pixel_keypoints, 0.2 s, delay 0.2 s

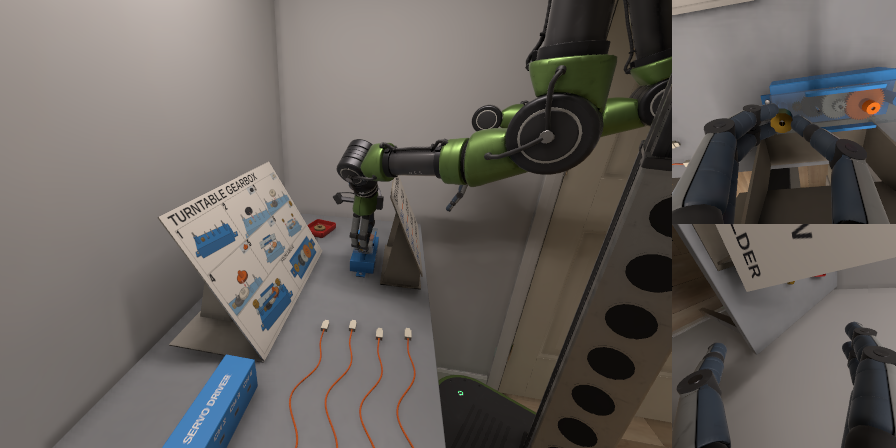R 308 -110 954, -64 52 56, -63 -78 1, 126, tips 0 -75 146, 12 74 147, -12 74 147. L 72 50 805, -2 92 39, 42 -35 84, 13, tips 0 15 144, 12 -14 146, -12 -14 146. Base. Camera 443, 1 -92 -39

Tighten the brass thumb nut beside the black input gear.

R632409500t500500500 L529462497530526485523528512t500475487i500521490m500520491 B500500500
